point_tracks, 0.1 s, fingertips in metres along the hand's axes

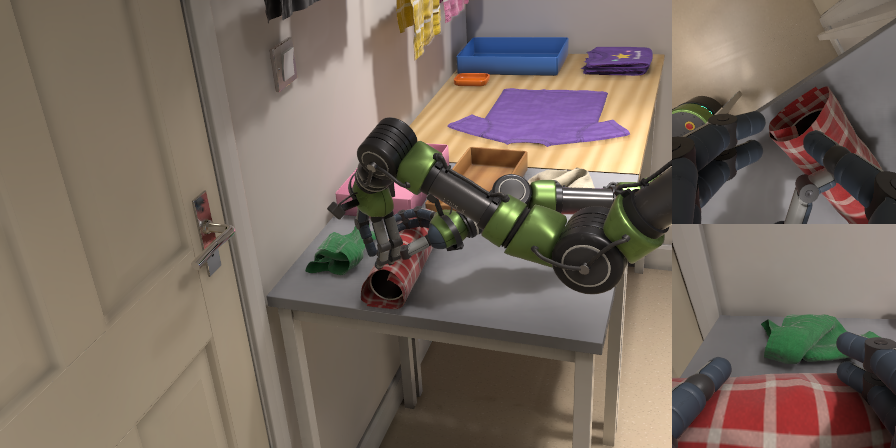R 107 25 1569, -86 14 48, 33 -56 76, 75, tips 0 -47 145, 12 45 147, -12 45 147. L 74 52 1434, 12 88 46, -46 -37 81, 27, tips 0 23 145, 12 -22 147, -12 -22 147. Base. Camera 849, -11 -88 -47
0: (448.5, 227.4, 1.511)
1: (383.5, 250.5, 1.533)
2: (397.3, 222.2, 1.605)
3 thumb: (0.000, -0.047, 0.145)
4 index: (0.012, 0.045, 0.147)
5 middle: (-0.012, 0.045, 0.147)
10: (370.4, 191.7, 1.378)
11: (370.5, 247.5, 1.453)
12: (384.0, 258.2, 1.415)
13 thumb: (0.000, 0.023, 0.145)
14 index: (0.012, -0.022, 0.147)
15 middle: (-0.012, -0.022, 0.147)
base: (0.000, 0.000, 0.000)

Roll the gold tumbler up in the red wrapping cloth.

0: (449.2, 229.8, 1.513)
1: (384.2, 252.9, 1.535)
2: (398.1, 224.5, 1.607)
3 thumb: (0.000, -0.046, 0.146)
10: (370.4, 191.8, 1.378)
11: (370.4, 247.6, 1.454)
12: (384.0, 258.4, 1.415)
13 thumb: (0.000, 0.024, 0.145)
14 index: (0.012, -0.022, 0.146)
